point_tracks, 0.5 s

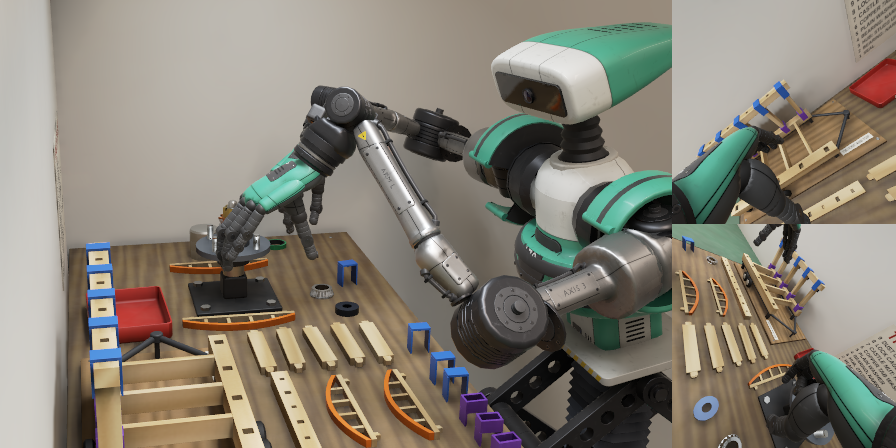R -60 -4 1700, -2 96 29, -61 22 -76, 32, tips 15 14 124, 15 77 125, 6 44 74, -10 40 66, -21 39 60. L -90 41 1315, -2 95 31, 97 -6 25, 96, tips 15 12 123, 21 -106 124, 4 -106 125, -13 -107 122, -28 -104 102. Base. Camera 1541, 2 -95 -31
0: (301.3, 153.0, 1.665)
1: (310.0, 217.4, 1.720)
2: (291.1, 223.9, 1.680)
3: (0.015, 0.014, 0.124)
4: (0.015, 0.077, 0.125)
5: (0.006, 0.044, 0.074)
6: (-0.010, 0.040, 0.066)
7: (-0.021, 0.039, 0.060)
10: (267.8, 166.7, 1.278)
11: (310.1, 250.4, 1.329)
12: (225.0, 256.4, 1.301)
13: (0.015, 0.012, 0.123)
14: (0.021, -0.106, 0.124)
15: (0.004, -0.106, 0.125)
16: (-0.013, -0.107, 0.122)
17: (-0.028, -0.104, 0.102)
base: (0.000, 0.000, 0.000)

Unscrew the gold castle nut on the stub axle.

0: (272.6, 125.0, 1.662)
1: (284.2, 191.5, 1.710)
2: (259.0, 194.7, 1.686)
3: (0.015, 0.017, 0.124)
5: (0.006, 0.044, 0.075)
6: (-0.010, 0.041, 0.066)
10: (267.6, 166.8, 1.278)
11: (310.0, 250.5, 1.329)
12: (224.9, 256.6, 1.301)
